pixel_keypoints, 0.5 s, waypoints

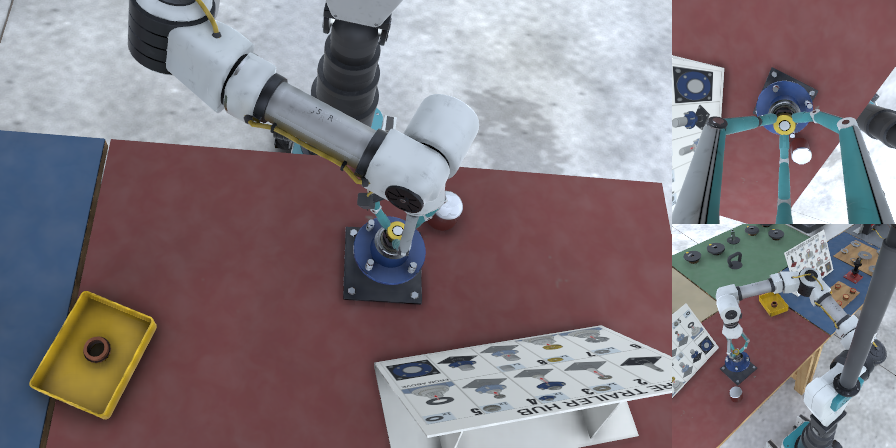R 99 12 1058, -9 41 91, 11 -90 42, 26, tips 0 -18 198, 17 10 198, -17 10 198. Base. Camera 1116, 9 -41 -91

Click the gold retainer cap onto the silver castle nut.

R575459497559531496561488498t500530488i461478481m539477481 B500500500
